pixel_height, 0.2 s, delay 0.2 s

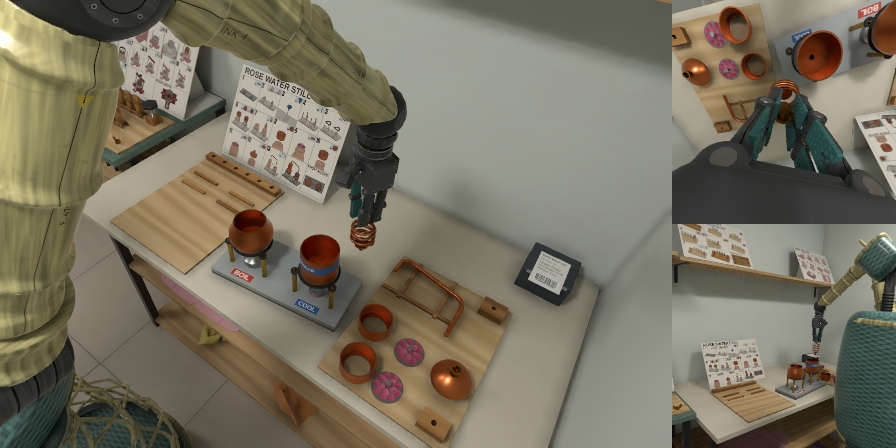R 90 603 612, 0 100 0, -47 0 88, 18. Base. Camera 913, 4 72 69, 100 -5 0

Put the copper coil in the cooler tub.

R326202322500497501491 B500500500
